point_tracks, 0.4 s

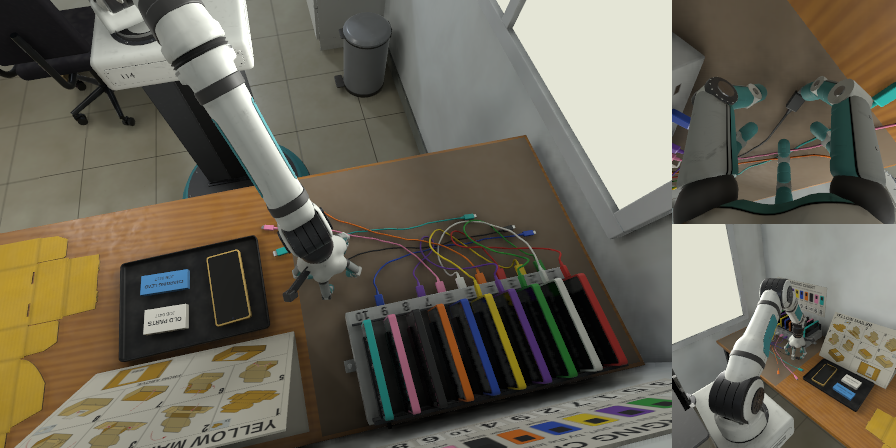R -14 98 770, 14 35 93, -1 -93 35, 73, tips 0 -45 146, 43 -14 147, 26 36 147, -26 36 147, -43 -14 147. Base. Camera 1599, -2 -39 -92
0: (319.2, 251.9, 0.659)
1: (328.9, 287.1, 0.753)
2: (328.7, 246.5, 0.787)
3: (0.000, -0.045, 0.146)
4: (0.043, -0.014, 0.147)
5: (0.026, 0.036, 0.147)
6: (-0.026, 0.036, 0.147)
7: (-0.043, -0.014, 0.147)
base: (0.000, 0.000, 0.000)

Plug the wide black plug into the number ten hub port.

0: (320.0, 251.3, 0.656)
1: (329.6, 286.6, 0.751)
2: (329.4, 245.9, 0.784)
5: (0.027, 0.036, 0.147)
